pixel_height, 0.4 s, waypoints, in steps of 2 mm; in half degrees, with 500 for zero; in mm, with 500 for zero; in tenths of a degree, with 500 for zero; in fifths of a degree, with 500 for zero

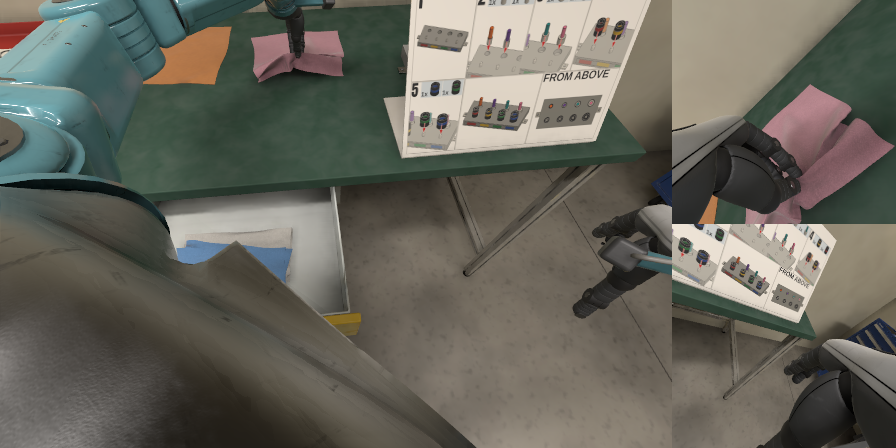R 312 326 126, 0 100 0, 59 0 81, 96, tips 15 -12 123, 21 106 124, 4 106 125. L -92 387 692, 0 100 1, 10 1 -99, 0, tips 17 -45 122, 25 -54 125, 5 -52 123. Base. Head 40 60. Camera 1299, 0 87 50, 100 0 0

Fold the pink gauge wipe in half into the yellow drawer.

R595267487t500500500i500500500m500500500 L296054453500500500501t502478489i495515493m500503498 E499500
